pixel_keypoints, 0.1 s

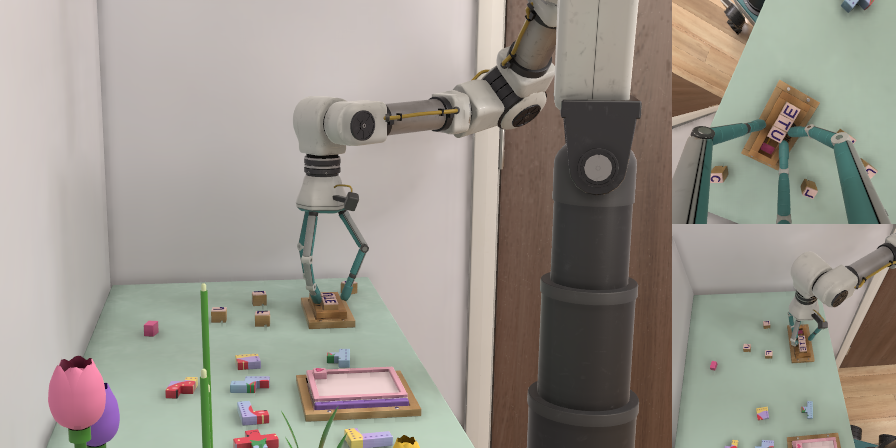R -25 118 1580, -1 98 20, -99 1 -10, 30, tips 0 -38 200, 11 7 200, -11 6 199. Base. Camera 466, 0 -98 -20

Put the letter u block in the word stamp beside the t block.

R484485499496590498470591499t500499500i500500500m500499500 B500500500
